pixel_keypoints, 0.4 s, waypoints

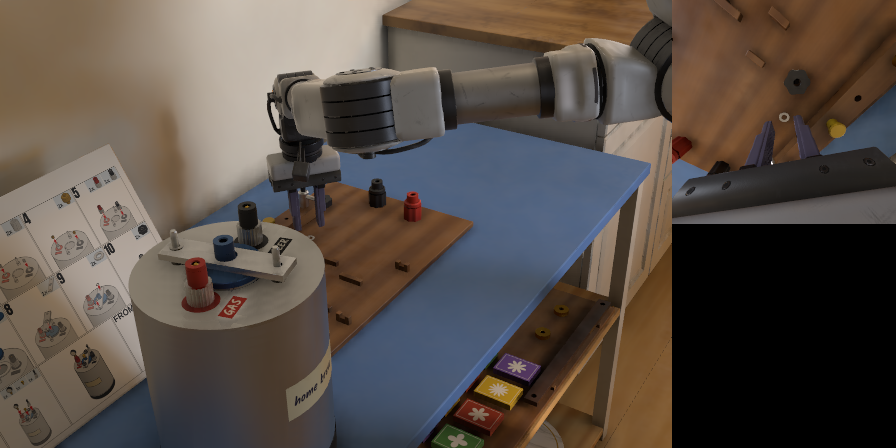R -45 -7 1455, 6 86 50, -97 18 -18, 28. Base. Camera 776, -5 -86 -51

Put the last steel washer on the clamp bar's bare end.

R468417509487509509459516508 B500500500
